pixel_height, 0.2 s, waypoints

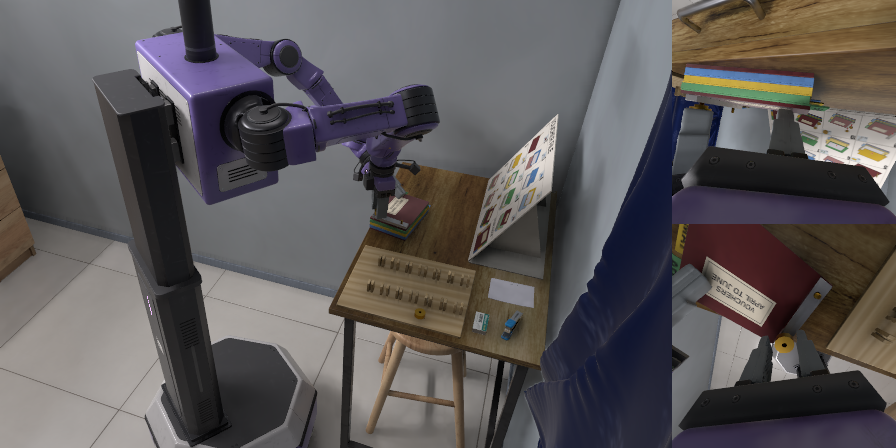R 133 924 1282, 0 100 0, 24 0 -97, 36. L 201 936 1381, 60 49 -63, 73 -1 69, 0. Base. Camera 992, 1 61 80, 100 -1 0

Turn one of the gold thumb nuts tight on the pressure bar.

R378209066500421500500 L398194050501500501500 B500500500
